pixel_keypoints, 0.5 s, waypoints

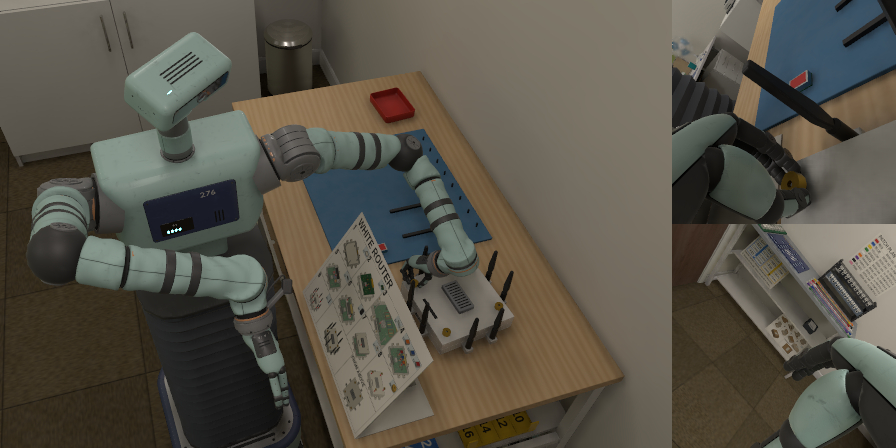R -111 275 1169, -2 67 74, 38 69 -61, 81, tips 13 -10 103, 18 89 104, 3 90 105. L 204 147 1679, -8 71 70, 78 48 -39, 13, tips 13 -26 104, 18 -51 105, 4 -53 105. Base. Camera 1405, 2 -67 -74

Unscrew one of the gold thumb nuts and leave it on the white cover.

R434675500429694500447764500 L586536499586592497571577501t500507500i500491500m500493500 B500500500
